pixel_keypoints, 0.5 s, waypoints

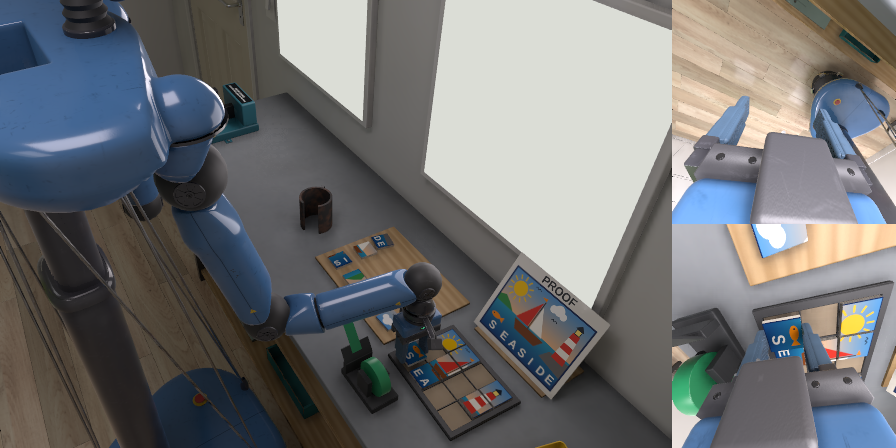R 171 284 1296, -1 76 65, 89 -28 35, 49. L -589 -96 1811, -1 76 65, 75 43 -50, 94. Base. Camera 1092, 1 -76 -64

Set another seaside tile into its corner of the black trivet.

R580635501564696501587680499 L304405500 B500500500
